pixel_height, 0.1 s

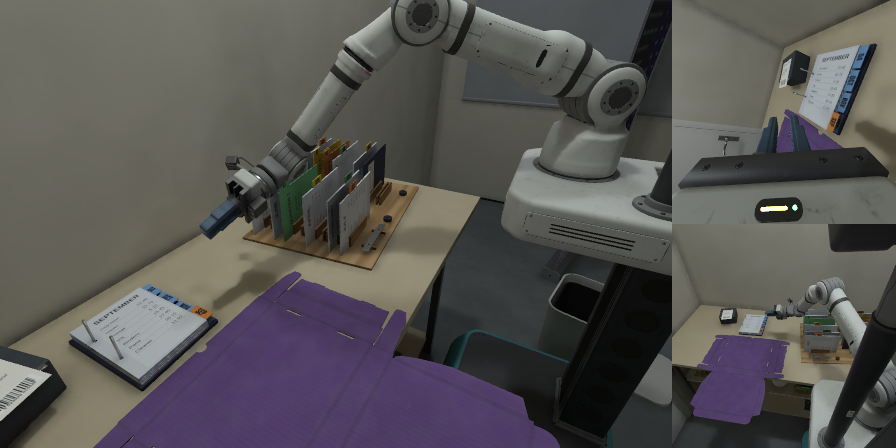R -251 345 578, -61 33 -72, -13 85 50, 17. Base. Camera 535, -1 51 86, 100 3 0

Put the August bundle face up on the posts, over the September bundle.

R223208205511490503501
